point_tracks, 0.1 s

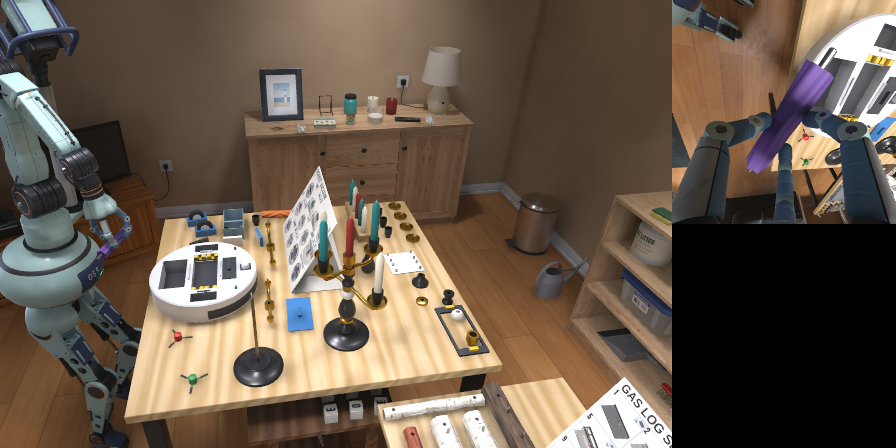R -674 46 1495, 18 85 49, 97 -6 -23, 41, tips 0 -25 147, 25 17 147, -25 17 147. Base. Camera 1080, 2 -85 -53
0: (97.5, 203.7, 1.436)
1: (105.2, 238.6, 1.502)
2: (122.5, 237.4, 1.488)
3: (0.000, -0.025, 0.147)
4: (0.025, 0.017, 0.147)
5: (-0.025, 0.017, 0.147)
base: (0.000, 0.000, 0.000)

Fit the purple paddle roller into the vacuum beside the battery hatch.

0: (97.4, 203.3, 1.437)
1: (107.3, 238.0, 1.501)
2: (120.4, 237.2, 1.490)
3: (0.000, -0.010, 0.142)
4: (0.020, 0.007, 0.144)
5: (-0.021, 0.008, 0.144)
base: (0.025, -0.013, 0.076)
